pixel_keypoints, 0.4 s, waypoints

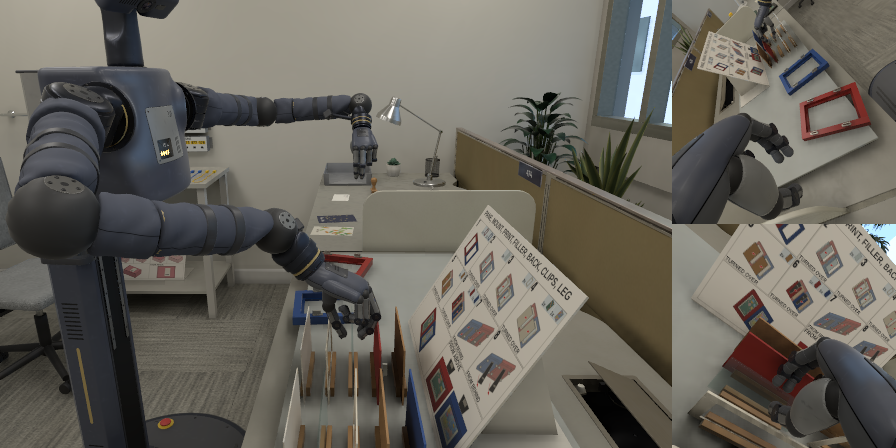R 27 183 826, 11 95 28, 99 -9 -6, 17, tips 15 31 124, 23 62 125, 6 63 125, -10 41 66, -22 39 60. L 68 -155 1455, 1 96 29, -5 -29 96, 32, tips 15 -23 124, 24 -70 125, 7 -71 126, -10 -40 66, -21 -39 59. Base. Camera 541, -1 -96 -29

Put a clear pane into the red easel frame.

R508560500507656500522655500t500506500i500492500m500492500r500500500l500500500 L521363500520420497522425503t500500500i500501500m500500500r500500500l500500500 B500500500
